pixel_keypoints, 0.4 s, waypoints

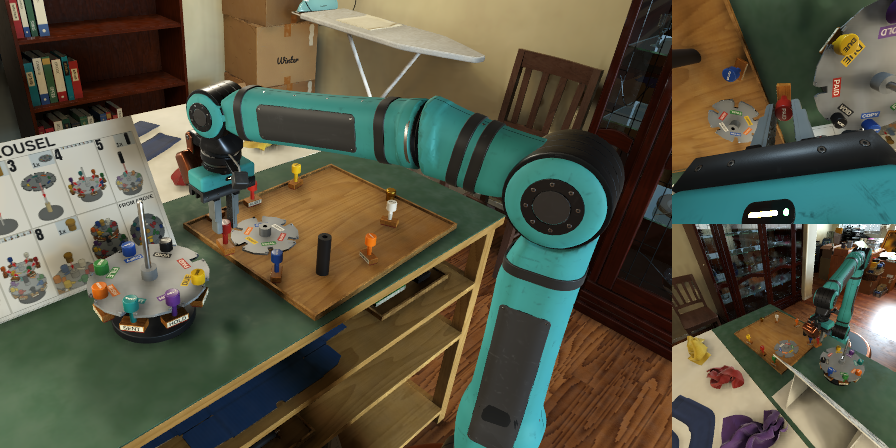R -209 -1 1024, -7 84 54, -72 33 -61, 22. Camera 1523, 7 -85 -53

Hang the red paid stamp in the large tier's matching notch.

R371436498378518492369524503
